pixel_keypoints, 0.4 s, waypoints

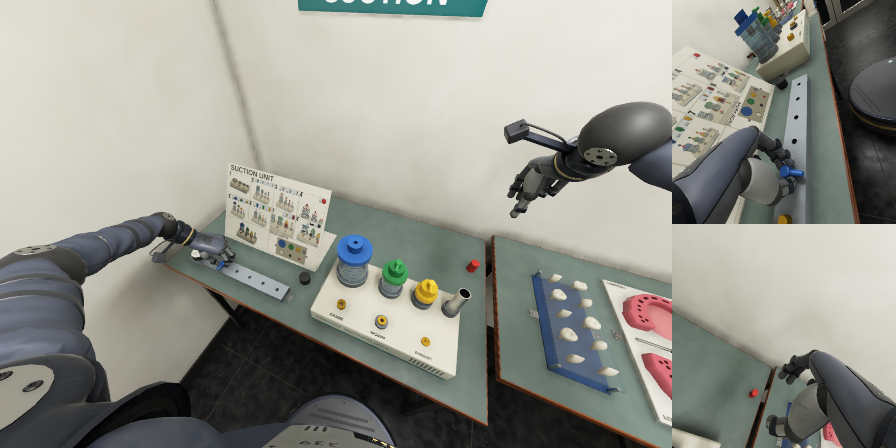R 390 -47 484, 0 68 73, 51 -63 59, 52, tips 15 13 124, 24 80 126, 7 80 125, -10 40 66, -21 39 60. L -399 138 787, 0 68 73, -99 8 -7, 13, tips 15 -32 125, 24 -58 126, 6 -62 125, -10 -41 66, -22 -39 60. Base. Camera 1471, 0 -68 -73

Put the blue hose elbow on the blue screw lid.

R718390500677480504679454496t500501501i500500500m500500500r500500500l500500500 L370521486383554488388553487t500494498i499502499m500503499r500500495l501500497 B500500500
